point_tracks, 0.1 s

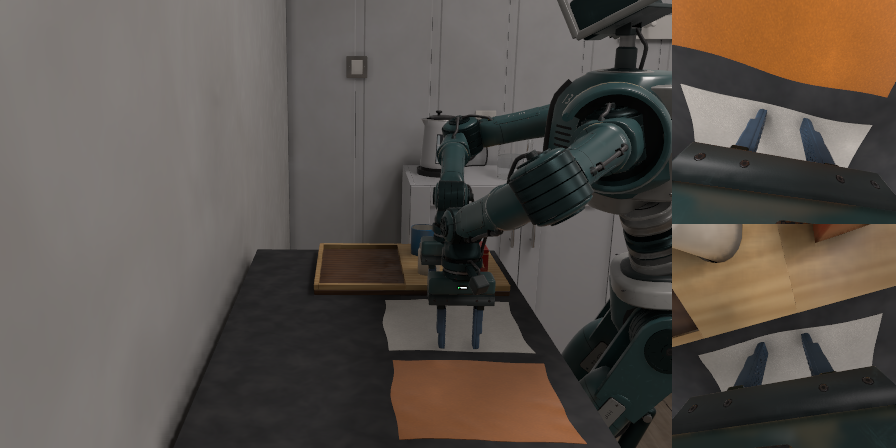R 226 147 1518, 0 97 25, 100 2 -6, 48. L 215 204 1307, 0 97 25, -100 -1 5, 48. Base. Camera 543, 0 -97 -25
0: (448.4, 238.6, 1.488)
1: (429.3, 295.0, 1.520)
2: (463.0, 295.8, 1.516)
10: (460.2, 274.5, 1.277)
11: (438.1, 339.2, 1.309)
12: (477.0, 339.9, 1.306)
base: (0.000, 0.000, 0.000)

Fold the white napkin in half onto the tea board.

0: (448.4, 240.2, 1.489)
1: (429.3, 296.6, 1.521)
2: (463.0, 297.3, 1.517)
10: (460.8, 276.4, 1.278)
11: (438.6, 341.0, 1.310)
12: (477.6, 341.6, 1.307)
